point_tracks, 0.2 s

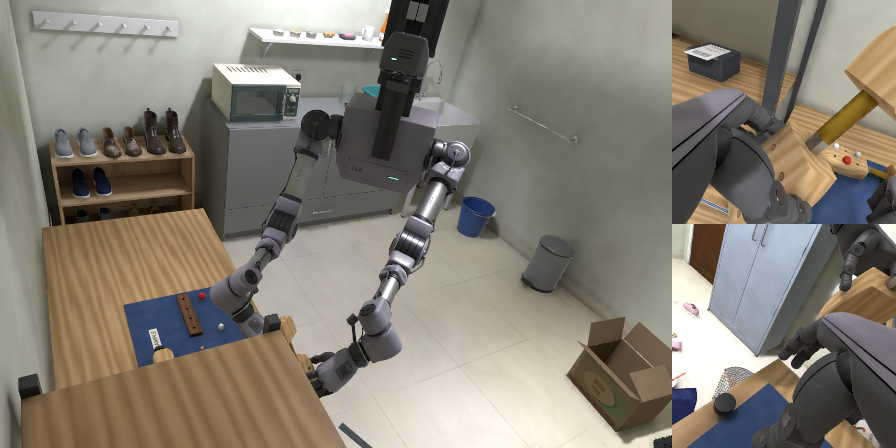R -181 364 1333, 12 81 57, 80 26 -54, 78, tips 15 0 124, 25 93 126, 5 93 125, -11 40 66, -27 38 60. L -85 370 1164, -77 28 57, 44 -42 79, 73, tips 13 -5 124, 25 -92 128, 5 -93 126, -15 -92 121, -31 -61 109. Base. Camera 1200, 18 -82 -54
0: (263.1, 321.1, 1.264)
1: (259.5, 343.3, 1.359)
2: (284.4, 357.2, 1.306)
3: (0.015, 0.000, 0.124)
4: (0.025, 0.093, 0.126)
5: (0.005, 0.093, 0.125)
6: (-0.011, 0.040, 0.066)
7: (-0.027, 0.038, 0.060)
10: (338.4, 366.2, 1.095)
11: (310.0, 358.9, 1.200)
12: (291.6, 383.9, 1.127)
13: (0.013, -0.005, 0.124)
14: (0.025, -0.092, 0.128)
15: (0.005, -0.093, 0.126)
16: (-0.015, -0.092, 0.121)
17: (-0.031, -0.061, 0.109)
base: (0.000, 0.000, 0.000)

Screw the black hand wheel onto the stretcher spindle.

0: (281.1, 327.8, 1.293)
1: (267.5, 350.1, 1.377)
2: (296.5, 362.6, 1.346)
4: (0.024, 0.093, 0.126)
5: (0.005, 0.094, 0.125)
6: (-0.012, 0.041, 0.065)
7: (-0.027, 0.037, 0.059)
10: (338.7, 366.2, 1.093)
11: (308.8, 360.6, 1.193)
12: (293.3, 381.6, 1.131)
13: (0.017, -0.041, 0.119)
14: (0.024, -0.080, 0.130)
15: (0.005, -0.081, 0.125)
16: (-0.015, -0.088, 0.122)
17: (-0.032, -0.062, 0.110)
